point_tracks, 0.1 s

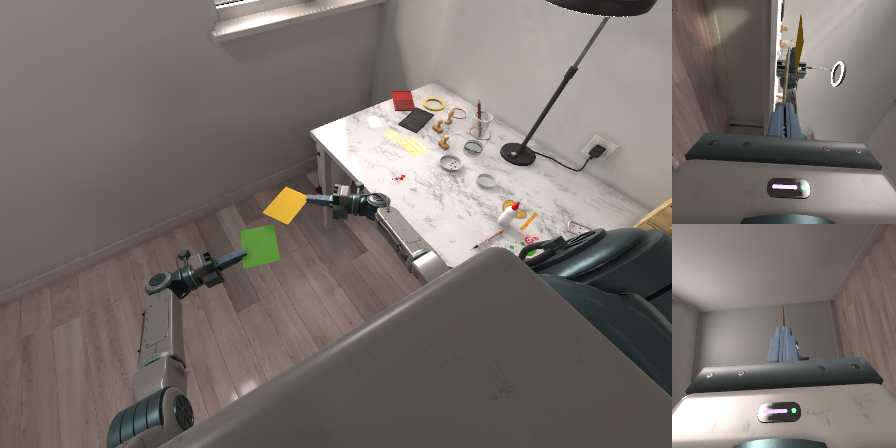R -79 -77 889, -99 -13 9, 0 59 81, 0. L -263 86 803, 87 -40 29, 0 -59 -81, 2. Camera 1435, 0 -59 -81
0: (347.9, 202.8, 0.878)
1: (309.3, 196.0, 0.881)
2: (309.7, 200.3, 0.897)
10: (198.2, 272.8, 0.768)
11: (240.3, 251.5, 0.795)
12: (242.3, 255.4, 0.812)

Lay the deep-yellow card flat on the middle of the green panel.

0: (344.0, 198.6, 0.883)
1: (304.8, 198.2, 0.871)
2: (305.3, 202.5, 0.887)
10: (198.1, 272.9, 0.768)
11: (240.2, 251.7, 0.795)
12: (242.1, 255.3, 0.811)
